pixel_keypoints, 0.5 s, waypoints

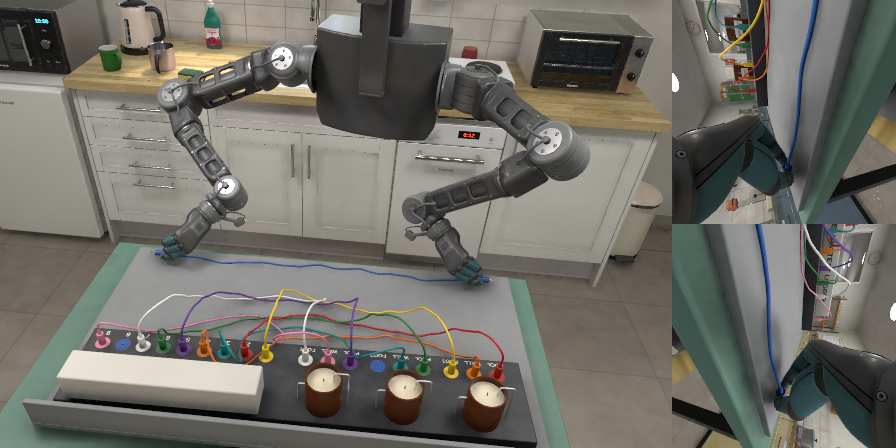R -430 71 1365, -84 40 37, -9 58 -81, 0, tips 15 36 123, 16 59 124, 6 44 64, -10 42 57. L 348 131 1322, 80 53 29, 9 -58 81, 0, tips 14 -37 123, 16 -59 125, 7 -44 64, -10 -42 57. Base. Camera 899, 3 -81 -59

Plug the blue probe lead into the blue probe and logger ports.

R351479418322517428320521432t502507498i501493498m500501498r500501499 L602502412632548426635555424t502493498i501508497m500499499r500500500 B500500500
